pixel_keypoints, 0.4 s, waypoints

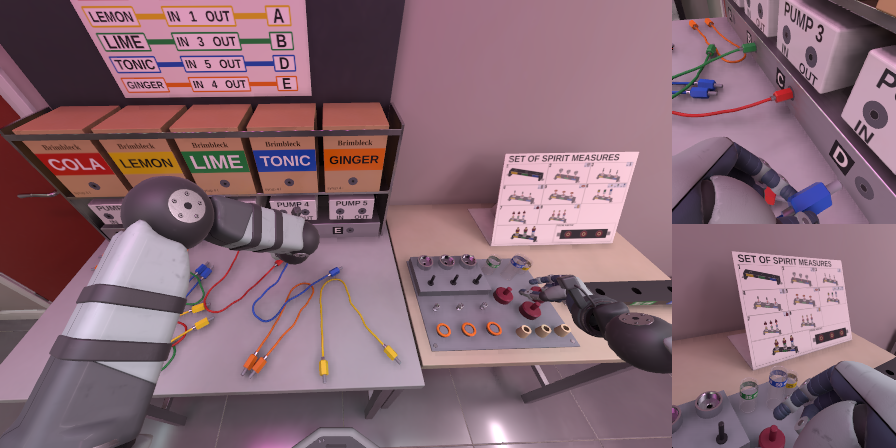R 410 133 519, -37 17 91, 82 -40 41, 16, tips 12 19 104, 13 60 106, 5 37 62, -8 34 56. L -133 56 730, 29 -3 96, 93 -21 -29, 6, tips 16 -26 104, 13 -52 105, 6 -38 52, -9 -36 47. Base. Head 0 45. Camera 649, 0 -71 -71

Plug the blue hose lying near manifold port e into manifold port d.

R770599499689598502695587497t500500500i500500500m500500501r500500500 L440533585460526575456529571t501475489i505524489m500500500r500500500 B500500500
